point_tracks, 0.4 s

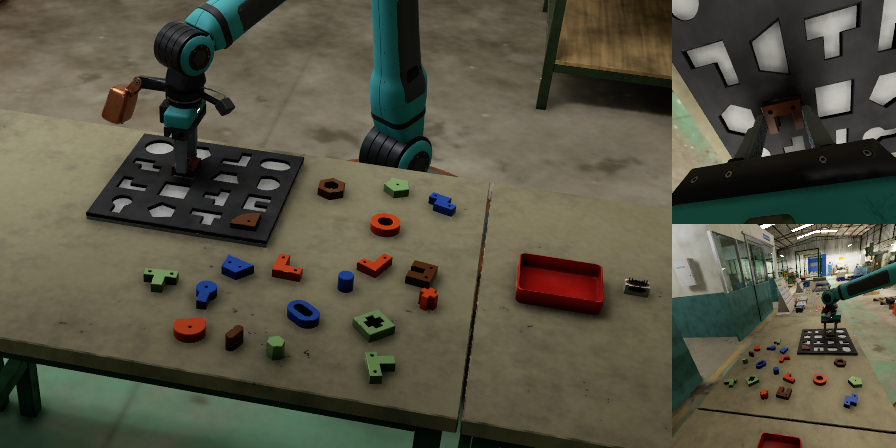R -282 -122 1978, -6 84 55, -19 53 -83, 49. Camera 1040, 6 -83 -55
0: (184.2, 100.9, 1.913)
1: (190.8, 149.6, 2.007)
2: (179.6, 166.9, 1.950)

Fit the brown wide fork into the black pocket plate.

0: (184.2, 106.3, 1.919)
1: (190.1, 155.9, 2.008)
2: (180.5, 170.8, 1.960)
